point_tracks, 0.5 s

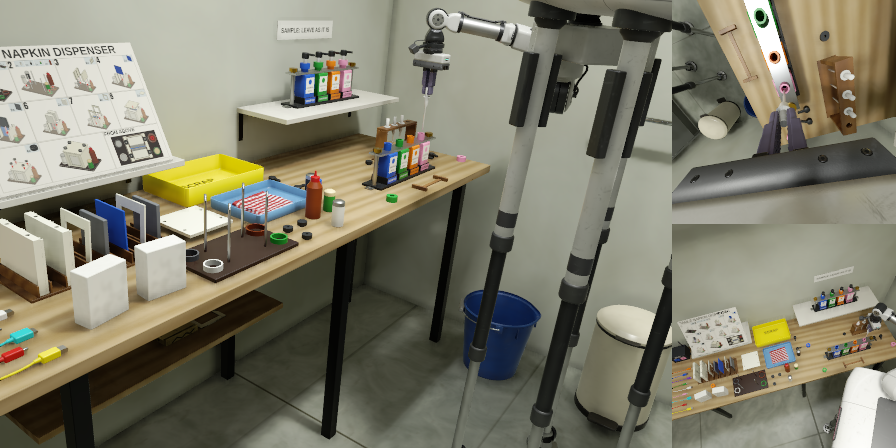R 301 -439 1960, -8 92 37, -75 -30 59, 10. Base. Camera 581, 8 -92 -38
0: (431.6, 51.9, 1.915)
1: (430.4, 90.3, 1.951)
2: (422.7, 88.7, 1.969)
base: (0.000, 0.000, 0.000)

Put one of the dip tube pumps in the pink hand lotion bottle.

0: (427.7, 76.4, 1.946)
1: (425.4, 113.6, 1.985)
2: (420.4, 112.4, 1.997)
